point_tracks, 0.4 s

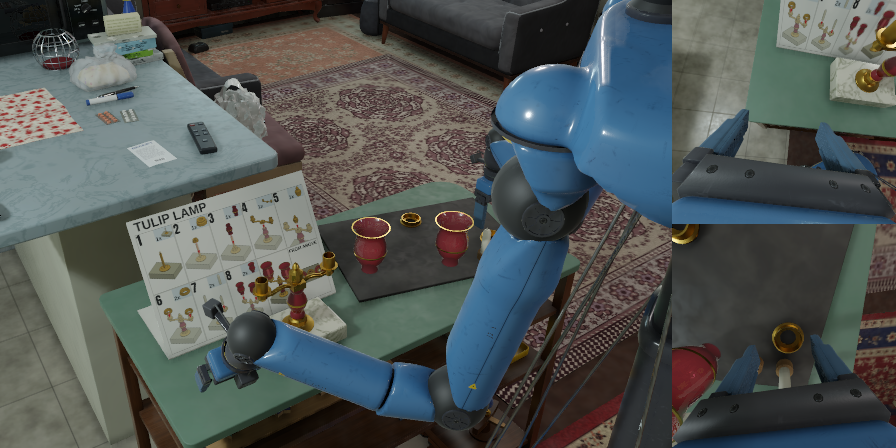R 398 -17 1852, -1 83 56, 79 -34 51, 72. L -188 261 1264, -28 41 87, 86 -28 42, 94. Base. Camera 1783, 0 -84 -54
0: (495.4, 176.3, 1.785)
1: (476.9, 222.4, 1.829)
2: (501.1, 210.5, 1.876)
10: (239.6, 353.6, 1.160)
11: (257.7, 359.2, 1.288)
12: (197.8, 383.1, 1.240)
base: (0.000, 0.000, 0.000)

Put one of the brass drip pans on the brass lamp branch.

0: (497.6, 180.1, 1.792)
1: (478.5, 225.6, 1.837)
2: (504.4, 215.3, 1.879)
10: (239.6, 353.6, 1.160)
11: (257.7, 359.3, 1.287)
12: (197.8, 383.1, 1.240)
